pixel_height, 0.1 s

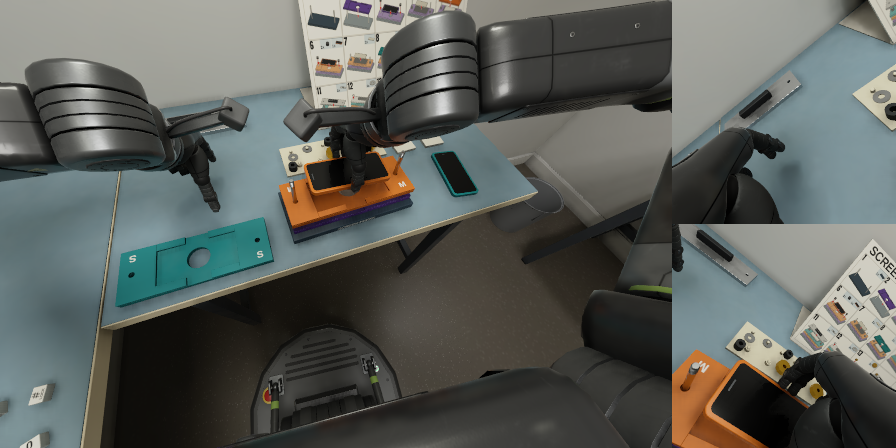R 34 296 279, 0 100 0, -30 0 95, 65, tips 15 5 124, 23 85 125, 6 85 125, -10 43 56, -22 42 51. L -215 329 269, 0 100 0, 37 0 -93, 96, tips 15 12 123, 24 -106 124, 6 -107 126, -10 -40 66, -22 -39 59. Base. Camera 400, 4 87 48, 100 -5 0

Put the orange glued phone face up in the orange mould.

R345175081500493501485t501523498i499490499m499490498r500500500l501499500 L209179071500500500499t500500500i501499500m500500500r500499500l500500500 B500500500
